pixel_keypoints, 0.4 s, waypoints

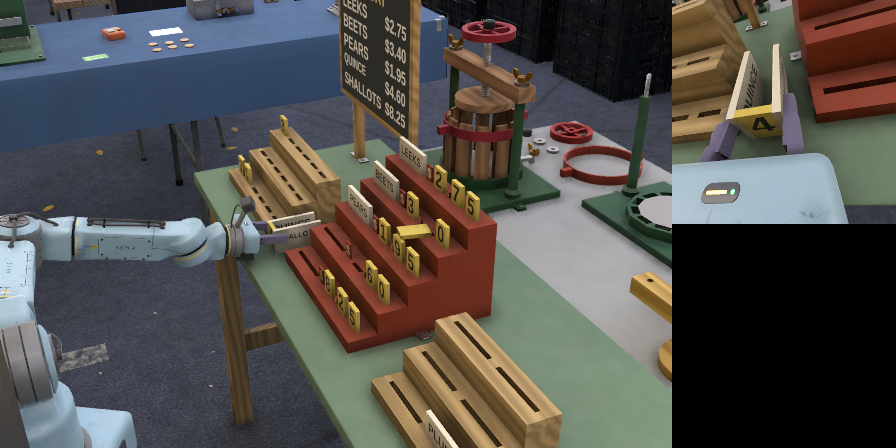R -115 27 1730, 92 -5 38, 37 44 -82, 48. Base. Camera 893, -3 -88 -48

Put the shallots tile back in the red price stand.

R389523500438505502450531498 B500500500
